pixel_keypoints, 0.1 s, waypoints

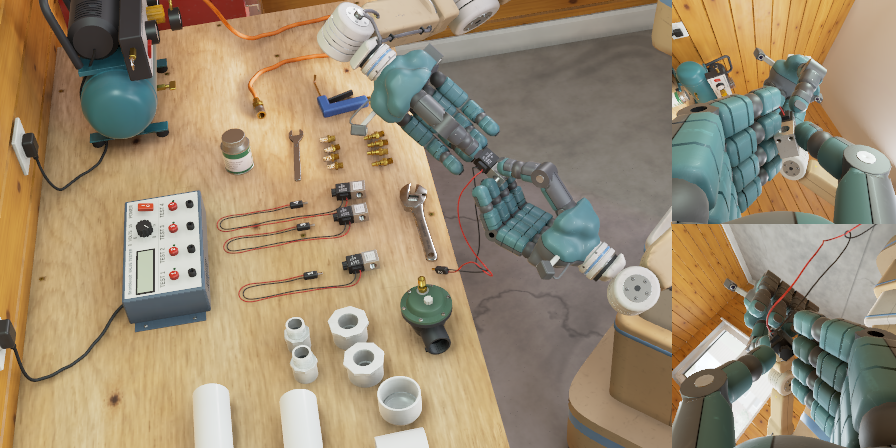R 212 -130 1772, 74 67 -1, 12 -12 98, 18, tips 0 -23 180, 43 21 184, 14 21 184, -14 21 184, -43 21 184. L 266 -69 1761, -74 -65 18, 38 -62 -69, 12, tips 0 24 179, 43 -14 183, 14 -14 183, -14 -14 183, -43 -14 183. Camera 2359, -11 -72 -69

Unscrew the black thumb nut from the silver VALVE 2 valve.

R572311502625390502635371498t500500500i500500500m500500500r500500500l500500500 L722507500667428502662440498t500477491i500511496m500512495r500515493l500510496
